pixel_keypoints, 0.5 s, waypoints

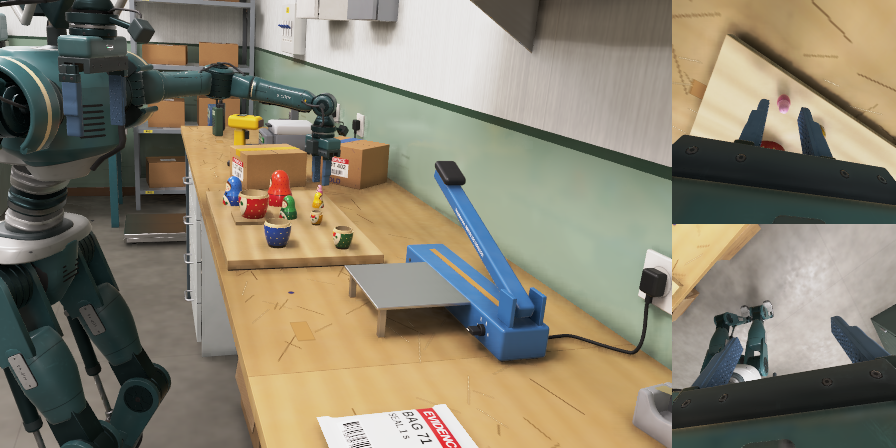R -347 -148 965, -5 96 28, -17 27 -95, 110. L -43 -125 1863, -6 96 28, 58 26 -78, 37. Base. Camera 1373, 5 -96 -28

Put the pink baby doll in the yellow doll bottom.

R259219500 L485377502489443504478437500 B500500500
